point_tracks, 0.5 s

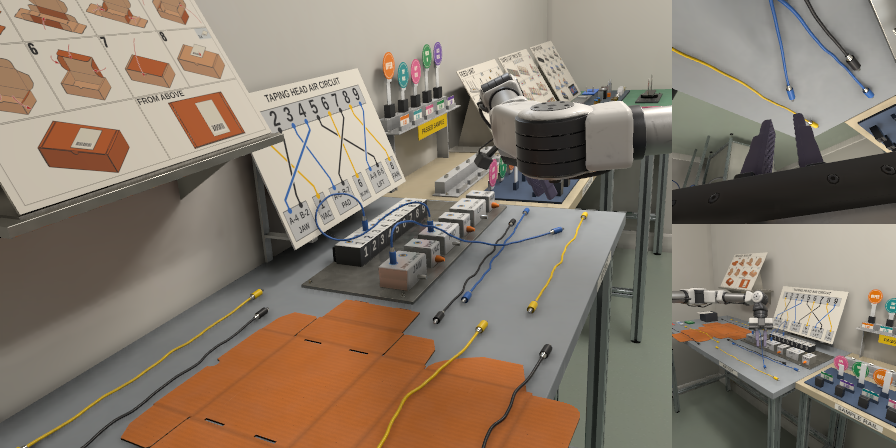R 410 -66 1253, 49 75 44, -43 -23 87, 22. Base. Camera 458, -9 -95 -30
0: (521.3, 140.4, 1.200)
1: (551.4, 191.7, 1.234)
2: (536.1, 187.6, 1.271)
base: (0.000, 0.000, 0.000)

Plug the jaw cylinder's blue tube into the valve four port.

0: (532.4, 152.3, 1.227)
1: (562.6, 199.8, 1.267)
2: (546.7, 195.5, 1.303)
